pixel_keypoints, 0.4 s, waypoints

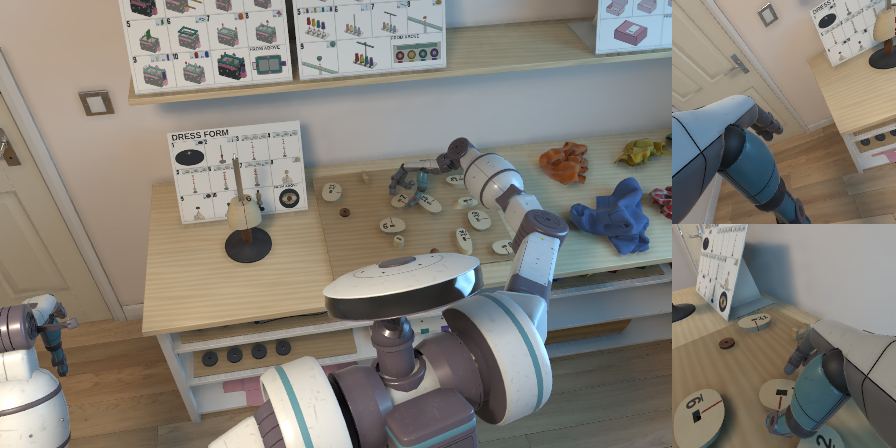R 224 -95 1889, -41 85 32, -71 -52 48, 38, tips 22 18 153, 22 98 154, 9 55 92. L -592 249 1191, -1 68 73, 38 68 -63, 119, tips 22 14 152, 30 -130 154, 6 -130 154. Base. Camera 2150, 1 -68 -73

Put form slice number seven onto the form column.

R580413502569465504558455501t499506500i501492500m499500500 L203624500227712500222634500 B500500500
